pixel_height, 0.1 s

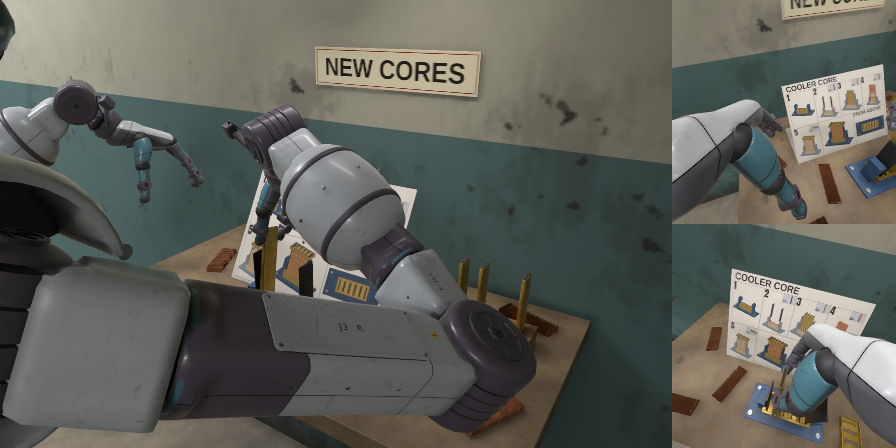R -127 400 933, -38 92 8, 59 18 79, 21, tips 22 29 153, 23 84 155, 9 56 79. L -369 358 1109, 35 91 -24, -58 0 -82, 119, tips 21 14 152, 30 -130 154, 6 -130 154. Base. Camera 612, 0 38 93, 100 1 0

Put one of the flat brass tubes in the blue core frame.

R272234210500500500484t501511498i502489498m500499501 L171185254t500500500i500500500m500500500 B500500500
